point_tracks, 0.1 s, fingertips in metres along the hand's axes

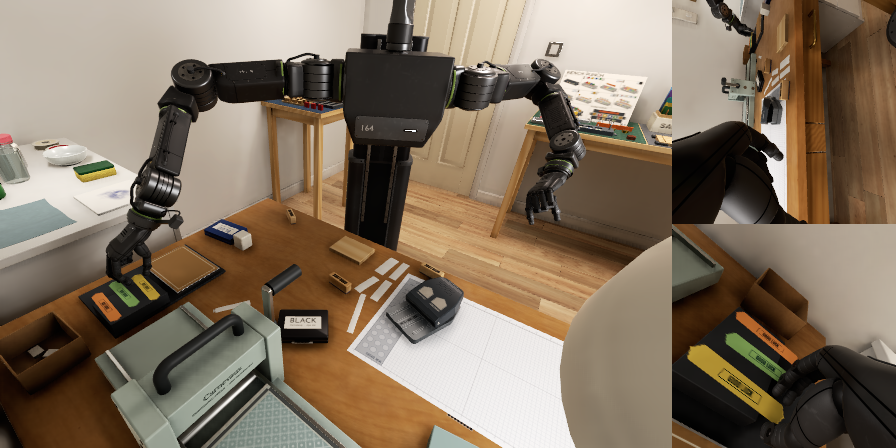R -438 113 699, -4 85 53, -69 36 -62, 24, tips 13 21 104, 20 58 105, 5 57 105, -9 33 56, -17 33 50. L 532 -14 816, 13 99 -3, 96 -11 26, 48, tips 13 2 105, 12 -81 105, 5 -37 63, -8 -34 55, -18 -33 50. Base. Camera 520, 4 -85 -53
0: (117.1, 228.6, 0.635)
1: (145.6, 269.8, 0.713)
2: (123.7, 279.1, 0.685)
3 thumb: (0.013, 0.021, 0.104)
4 index: (0.020, 0.058, 0.105)
5 middle: (0.005, 0.057, 0.105)
6 ring: (-0.009, 0.033, 0.056)
7 little: (-0.017, 0.033, 0.050)
10: (536.1, 171.4, 0.820)
11: (553.4, 216.2, 0.825)
12: (532.4, 219.2, 0.807)
13 thumb: (0.013, 0.002, 0.105)
14 index: (0.012, -0.081, 0.105)
15 middle: (0.005, -0.037, 0.063)
16 ring: (-0.008, -0.034, 0.055)
17 little: (-0.018, -0.033, 0.050)
base: (0.000, 0.000, 0.000)

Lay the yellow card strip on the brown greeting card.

0: (117.4, 229.2, 0.636)
1: (145.9, 270.3, 0.713)
2: (123.9, 279.7, 0.685)
5 middle: (0.005, 0.058, 0.104)
6 ring: (-0.009, 0.033, 0.055)
10: (536.1, 171.5, 0.820)
11: (553.3, 216.3, 0.824)
12: (532.5, 219.2, 0.807)
14 index: (0.012, -0.080, 0.105)
16 ring: (-0.008, -0.034, 0.056)
